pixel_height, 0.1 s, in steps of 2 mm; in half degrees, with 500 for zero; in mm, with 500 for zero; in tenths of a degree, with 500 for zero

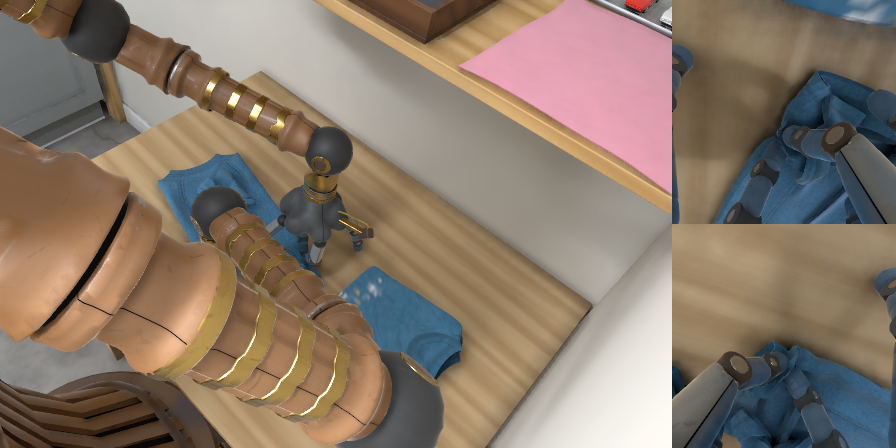R -94 918 522, 9 100 3, -31 0 95, 1, tips 0 -9 179, 116 0 177, 0 12 178, -116 0 177. L 12 919 652, -10 99 -3, 27 0 -96, 1, tips 0 12 179, 116 0 176, -1 -8 180, -117 0 176. Base. Camera 1756, 7 78 62, 100 -8 0

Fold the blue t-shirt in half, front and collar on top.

R244297425500500500499t500510494i499500501m500487493r500500500 L303245424500500499499t500490495i500500500m501516490r501500501 B500500500
